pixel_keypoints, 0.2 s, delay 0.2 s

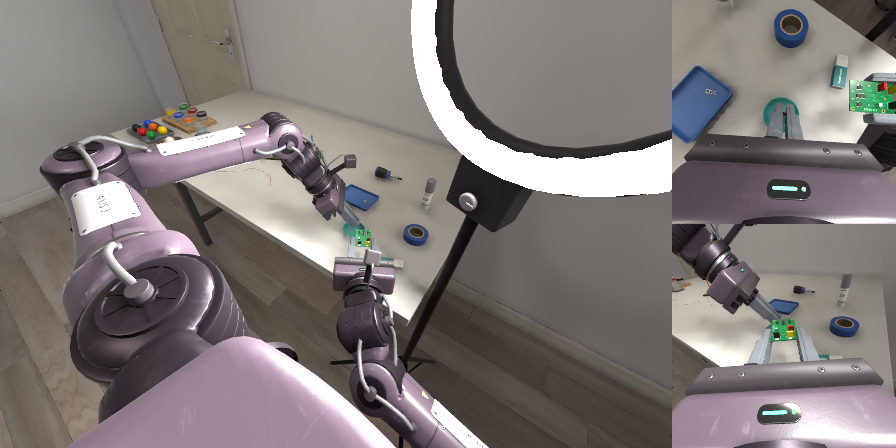R 59 44 581, 8 -55 83, 100 6 -6, 34. L 46 -9 681, 59 61 53, -8 69 -72, 4. Camera 1310, 0 -72 -69

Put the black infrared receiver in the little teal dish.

R526589500522528498530529502 L488449508517499512517493504
